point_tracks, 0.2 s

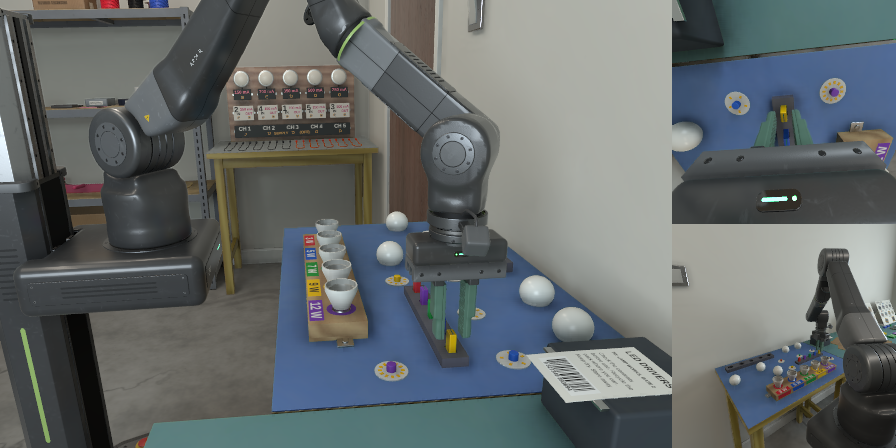R 146 130 616, 2 96 29, -100 4 -6, 22. Base. Camera 1148, -2 -96 -29
0: (454.9, 235.3, 0.582)
1: (466.9, 324.8, 0.617)
2: (434.0, 326.8, 0.615)
base: (0.000, 0.000, 0.000)

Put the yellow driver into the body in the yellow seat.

0: (454.9, 235.2, 0.582)
1: (461.6, 325.0, 0.617)
2: (439.6, 326.3, 0.615)
